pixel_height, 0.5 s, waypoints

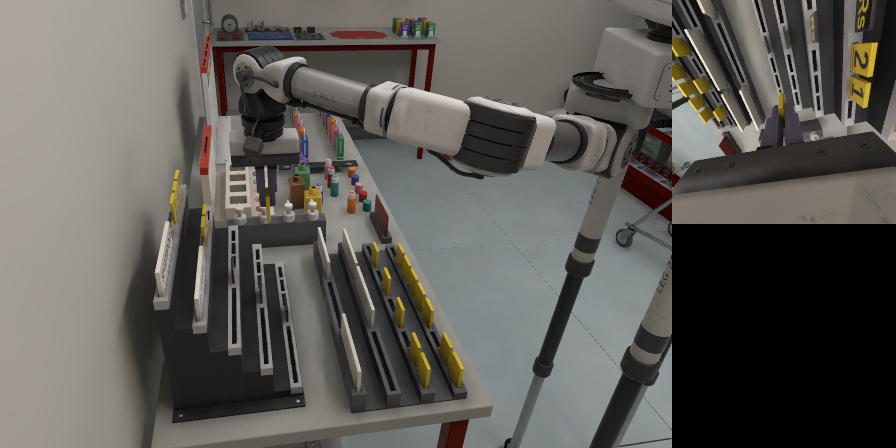R -109 432 797, 1 100 1, -99 1 -17, 5. Base. Camera 656, 1 52 86, 100 -3 0

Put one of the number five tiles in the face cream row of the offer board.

R207183233499500501495 B500500500
